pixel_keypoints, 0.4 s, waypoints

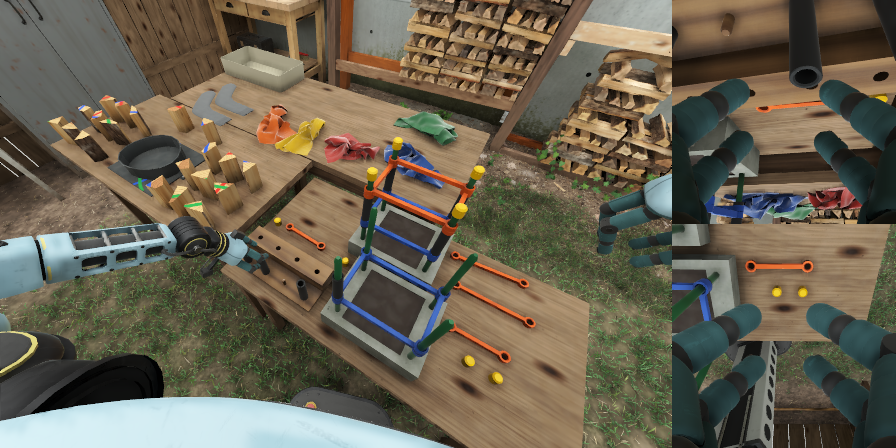R 438 32 392, 0 61 80, 85 42 -32, 25, tips 19 -21 131, 19 21 131, -19 21 131, -19 -20 131. L -232 88 734, 34 28 90, -70 -56 43, 40, tips 18 28 131, 19 -28 131, -19 -28 131, -19 28 131. Base. Camera 797, 0 -60 -80

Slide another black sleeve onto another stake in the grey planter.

R867445499769521498800538501i500500500m500500500r500500500 L386535527410538522420553529t500500500i500500500m500500500r500500500 B500500500
